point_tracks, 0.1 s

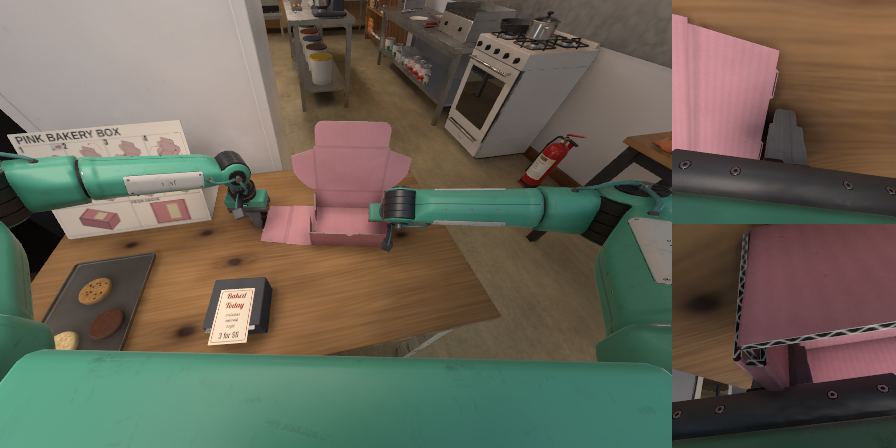R 150 -21 715, 3 9 100, -100 -2 3, 9. L -248 -6 714, 3 61 79, -100 3 2, 0. Base. Camera 574, 0 -62 -78
0: (390.2, 210.9, 0.595)
1: (386.6, 216.4, 0.714)
2: (377.4, 216.2, 0.715)
10: (244.0, 194.2, 0.619)
11: (254.2, 221.3, 0.714)
12: (260.4, 221.1, 0.714)
base: (0.000, 0.000, 0.000)

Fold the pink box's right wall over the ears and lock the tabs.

0: (389.9, 212.5, 0.599)
1: (386.1, 216.8, 0.718)
2: (377.8, 216.6, 0.719)
10: (247.0, 194.7, 0.632)
11: (256.6, 221.2, 0.727)
12: (262.7, 221.1, 0.727)
